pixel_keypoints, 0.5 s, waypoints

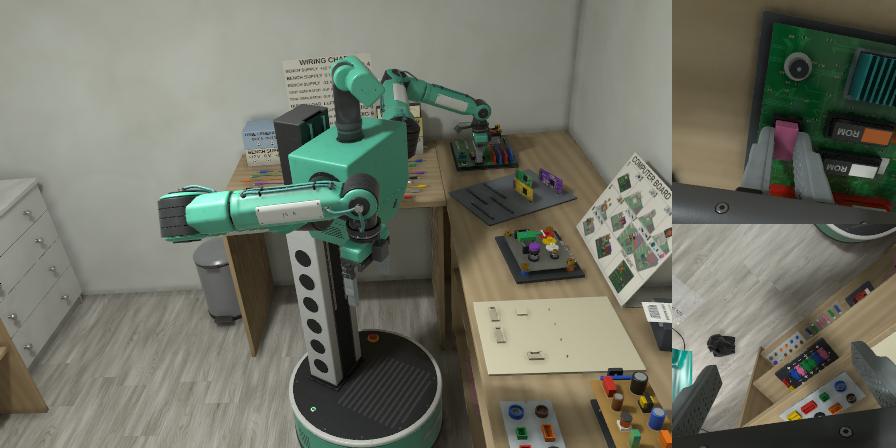R 70 125 1197, 11 85 51, 56 -48 68, 110. L 589 -271 2364, 11 85 52, 7 -52 85, 17. Base. Camera 1085, -11 -85 -51

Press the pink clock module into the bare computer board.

R526517499 L642365503641404500641406506 B500500500
